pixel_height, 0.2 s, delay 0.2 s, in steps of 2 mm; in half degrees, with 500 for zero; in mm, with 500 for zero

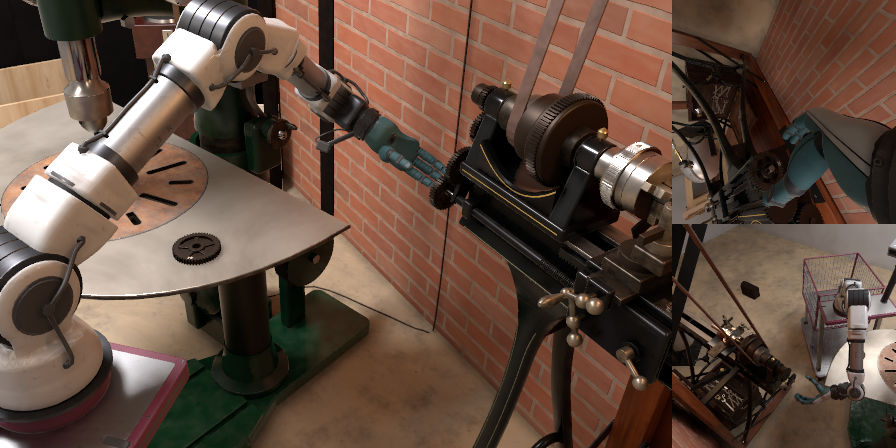R 160 622 1066, 49 0 -87, 67 64 38, 83, tips 15 -2 124, 21 96 126, 4 96 125, -12 97 122. Camera 1568, 0 56 83, 100 0 0

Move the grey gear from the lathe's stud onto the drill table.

R438185473501498500501t500500500i500500500r500500500
